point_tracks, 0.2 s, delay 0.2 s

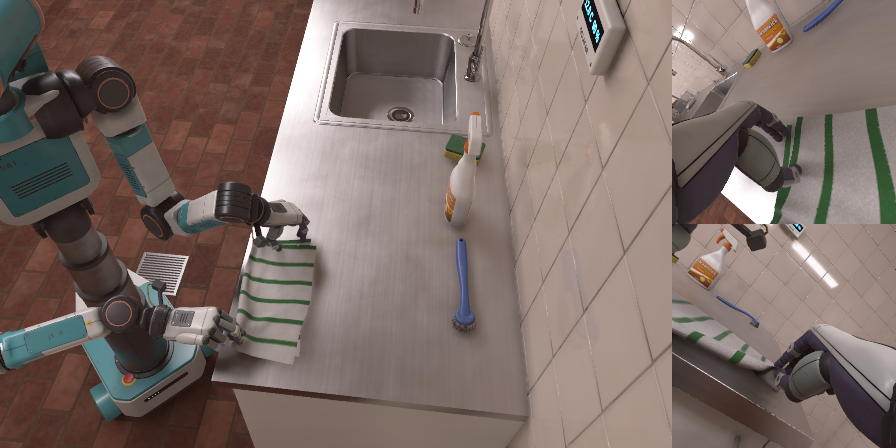R -204 228 1123, 64 54 55, 76 -34 -56, 0, tips 17 45 119, 23 59 122, 5 56 121, -8 28 64, -17 31 56. L -108 40 1299, 2 62 79, -83 44 -33, 45, tips 15 -18 122, 24 -77 123, 7 -78 123, -9 -31 78, -18 -32 70. Camera 1052, 0 -63 -78
0: (187.5, 309.1, 1.057)
1: (231.1, 337.0, 1.128)
2: (237.6, 334.8, 1.117)
3: (0.017, 0.045, 0.119)
4: (0.023, 0.059, 0.122)
5: (0.005, 0.056, 0.121)
6: (-0.008, 0.028, 0.064)
7: (-0.017, 0.031, 0.056)
10: (284.5, 207.0, 1.205)
11: (276.9, 246.2, 1.288)
12: (300.9, 233.7, 1.310)
13: (0.015, -0.018, 0.122)
14: (0.024, -0.077, 0.123)
15: (0.007, -0.078, 0.123)
16: (-0.009, -0.031, 0.078)
17: (-0.018, -0.032, 0.070)

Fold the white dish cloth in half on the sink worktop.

0: (187.5, 309.2, 1.057)
1: (231.0, 337.0, 1.128)
2: (237.5, 334.8, 1.117)
3: (0.017, 0.051, 0.116)
4: (0.022, 0.054, 0.121)
5: (0.006, 0.053, 0.120)
6: (-0.008, 0.029, 0.062)
7: (-0.017, 0.031, 0.058)
10: (284.7, 208.4, 1.206)
11: (276.9, 247.6, 1.289)
12: (301.2, 234.9, 1.311)
13: (0.016, -0.017, 0.122)
14: (0.024, -0.078, 0.123)
15: (0.006, -0.078, 0.123)
16: (-0.009, -0.031, 0.077)
17: (-0.018, -0.033, 0.071)
